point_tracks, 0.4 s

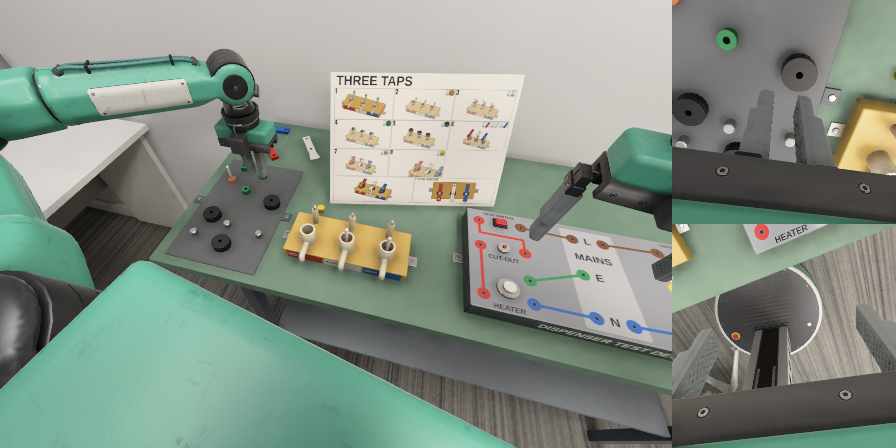R 286 25 304, 0 61 79, 90 34 -26, 110. L -181 -123 649, 0 62 78, 97 20 -16, 17. Base. Head 25 52. Camera 544, 0 -61 -79
0: (719.3, 157.5, 0.210)
1: (534.2, 225.7, 0.321)
2: (673.0, 268.9, 0.287)
10: (242.8, 122.5, 0.554)
11: (263.8, 170.8, 0.645)
12: (248.9, 168.1, 0.652)
base: (0.000, 0.000, 0.000)
head: (0.441, 0.908)

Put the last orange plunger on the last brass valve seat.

0: (719.3, 157.7, 0.210)
1: (534.2, 225.7, 0.321)
2: (672.9, 268.9, 0.287)
10: (216.2, 116.1, 0.610)
11: (238.9, 161.3, 0.701)
12: (225.3, 158.8, 0.707)
